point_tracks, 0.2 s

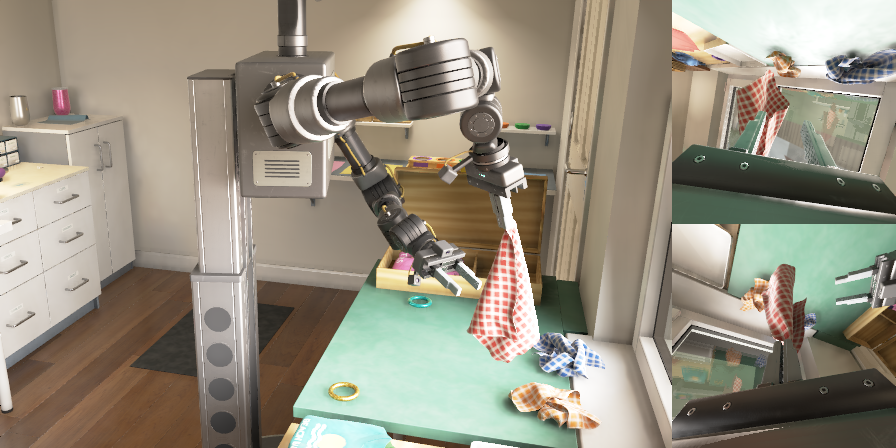R 313 -6 1238, 31 85 43, -43 -27 86, 2. L 283 135 1458, 52 54 -66, 84 -17 52, 50. Base. Camera 742, 1 -95 -31
0: (490.8, 161.9, 1.187)
1: (508.1, 221.2, 1.228)
2: (500.4, 218.1, 1.247)
10: (431.0, 253.5, 1.537)
11: (476.6, 281.7, 1.476)
12: (453.1, 288.7, 1.439)
base: (0.000, 0.000, 0.000)

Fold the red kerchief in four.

0: (490.8, 161.4, 1.187)
1: (508.4, 220.9, 1.227)
2: (500.3, 217.5, 1.248)
10: (431.1, 253.2, 1.536)
11: (476.7, 281.3, 1.475)
12: (453.2, 288.3, 1.439)
